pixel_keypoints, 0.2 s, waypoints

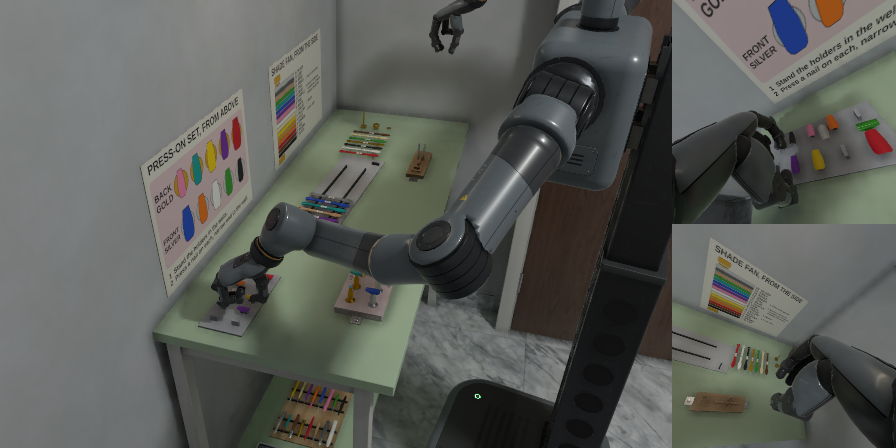R 296 -479 1553, 1 84 54, -75 -35 56, 22, tips 17 28 124, 25 66 125, 6 66 124, -13 40 66. L -188 157 1150, 1 84 54, 100 -1 -1, 17, tips 17 -23 108, 26 -69 109, 6 -44 75, -13 -40 66. Base. Camera 790, 0 -84 -54

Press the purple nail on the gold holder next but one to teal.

R612166500615237499600233502t500499500i500500500m500500500r500500500 L400549505414620504399620504t500500500i500500500m500500499r500500499 B500500500
